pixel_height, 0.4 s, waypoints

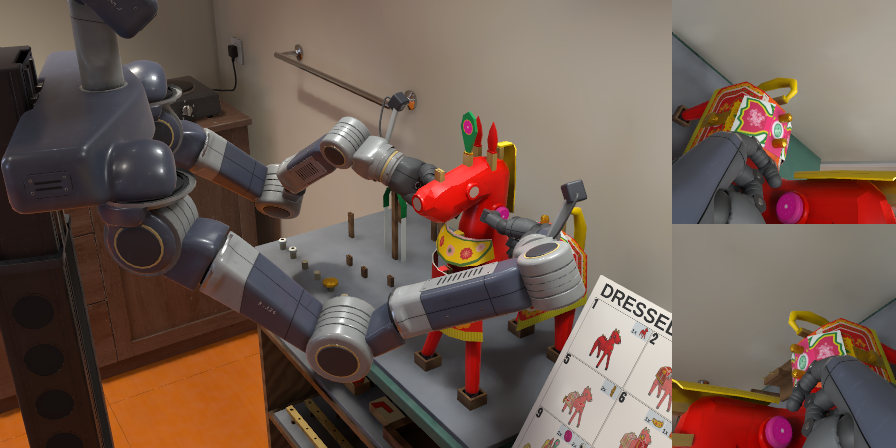R 226 519 1076, -52 -1 85, 77 42 48, 21, tips 17 22 106, 17 72 108, 6 44 66, -10 42 57, -22 40 52. L 189 518 1136, 49 0 -87, -71 -57 -40, 22, tips 17 -21 107, 17 -71 108, 6 -44 65, -10 -42 58, -22 -41 53. Base. Camera 832, -2 44 90, 100 4 0

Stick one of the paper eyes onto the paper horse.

R525203341493499493501t500499500i500501499m500499507r500500508l501500506 L446190306507504500501t500500499i500499500m500501509r500501508l501502506 B500500500
